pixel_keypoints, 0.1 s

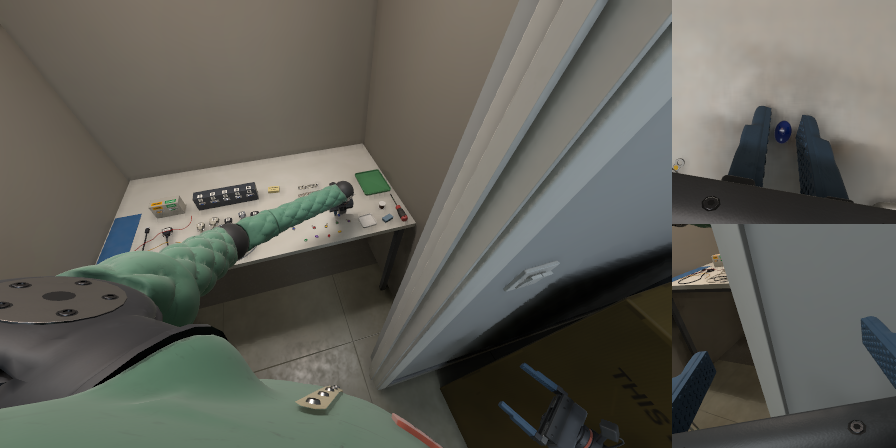R 452 409 612, -67 -51 54, 74 -54 40, 110. L 12 -57 1209, -9 37 92, 96 -20 17, 21. Camera 892, 0 -66 -75

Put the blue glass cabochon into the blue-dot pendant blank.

R735811500 L504466501505481501497484501
